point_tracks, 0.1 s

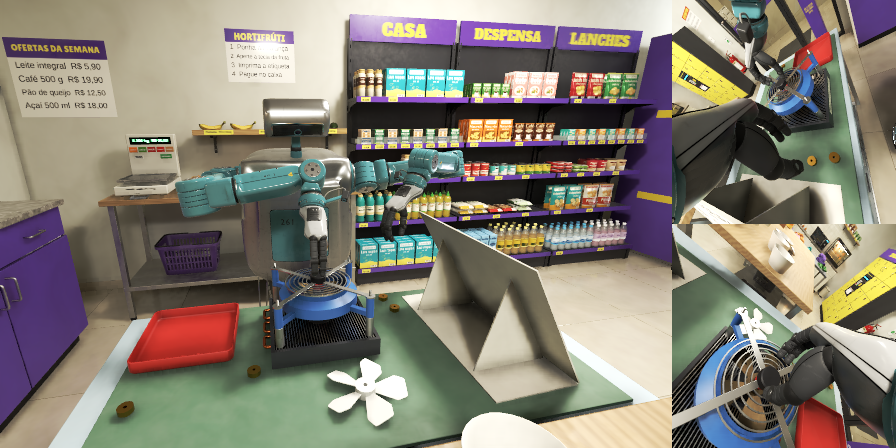R -41 97 803, 0 96 28, 4 28 -96, 50, tips 15 14 125, 24 79 126, 7 80 126. L 166 28 946, 1 96 28, 68 -21 70, 42, tips 15 -18 124, 24 -75 125, 7 -75 125. Base. Camera 1291, -1 -96 -28
0: (316.9, 215.0, 0.769)
1: (317.9, 258.3, 0.836)
2: (317.5, 270.1, 0.769)
3: (0.015, 0.014, 0.125)
4: (0.024, 0.079, 0.126)
5: (0.007, 0.080, 0.126)
10: (396.4, 190.6, 0.913)
11: (400.6, 230.5, 0.968)
12: (388.1, 235.6, 0.925)
13: (0.015, -0.018, 0.124)
14: (0.024, -0.075, 0.125)
15: (0.007, -0.075, 0.125)
base: (0.000, 0.000, 0.000)

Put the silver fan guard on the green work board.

0: (317.0, 220.1, 0.772)
1: (318.0, 263.6, 0.835)
2: (317.7, 273.9, 0.778)
3: (0.015, 0.019, 0.125)
4: (0.024, 0.074, 0.126)
5: (0.007, 0.074, 0.126)
10: (396.4, 190.6, 0.913)
11: (400.6, 230.5, 0.968)
12: (388.1, 235.7, 0.925)
